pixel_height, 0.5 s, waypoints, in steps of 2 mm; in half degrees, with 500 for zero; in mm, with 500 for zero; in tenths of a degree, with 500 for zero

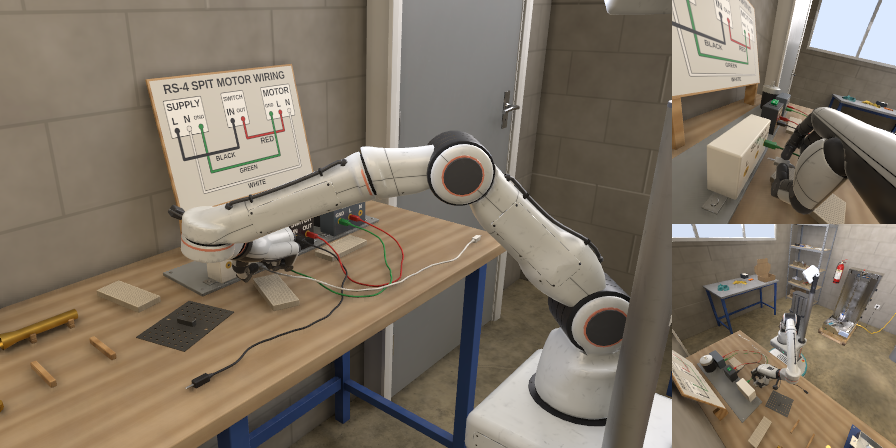R -164 519 1097, -10 86 50, 67 -31 68, 0, tips 25 50 155, 26 79 157, 9 64 89, -14 61 79, -31 59 72. Base. Camera 1407, 0 36 93, 100 1 0

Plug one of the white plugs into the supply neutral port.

R254264444t501505499i501495497m500500500r500500500l501500500
